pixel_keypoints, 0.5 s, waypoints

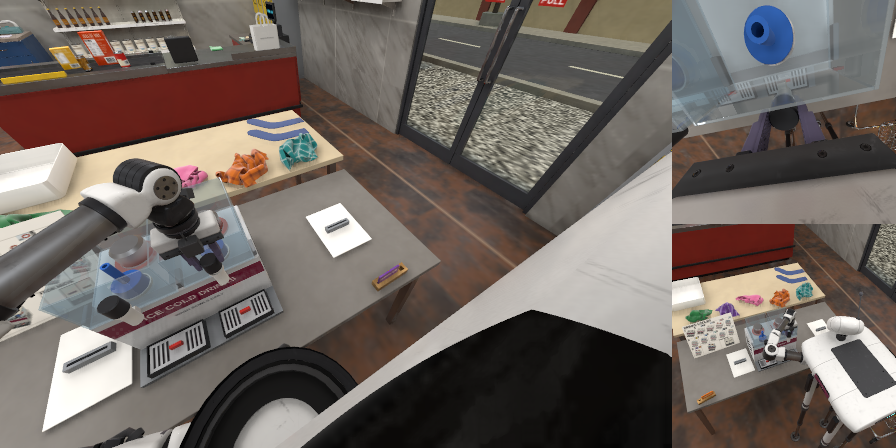R -293 84 517, -1 67 75, 86 -37 34, 37. Base. Camera 742, 0 -67 -74

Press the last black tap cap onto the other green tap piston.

R350507518371559527380554502 B500500500
